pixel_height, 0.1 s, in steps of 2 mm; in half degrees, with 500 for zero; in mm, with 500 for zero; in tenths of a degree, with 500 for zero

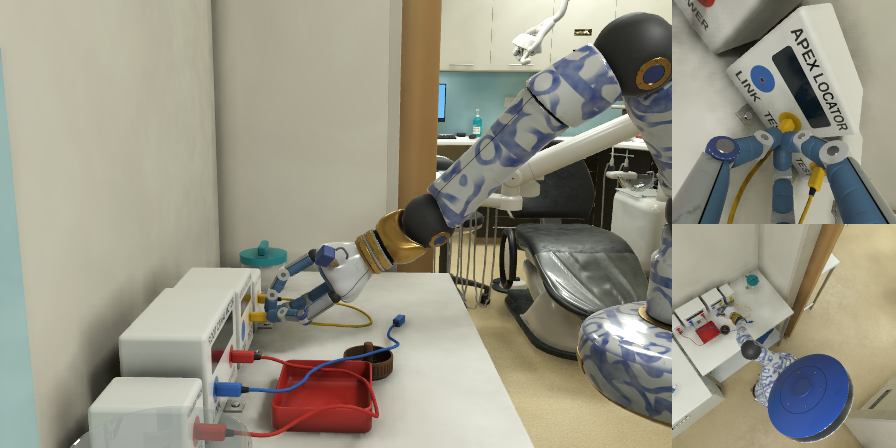R -87 311 906, -86 51 2, -23 -42 88, 0, tips 0 -10 147, 2 2 145, -10 4 147. Base. Camera 1269, 0 20 98, 100 0 0

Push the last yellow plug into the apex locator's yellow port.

R276308478500500501511t500493500i512506501m496504499 B500500500
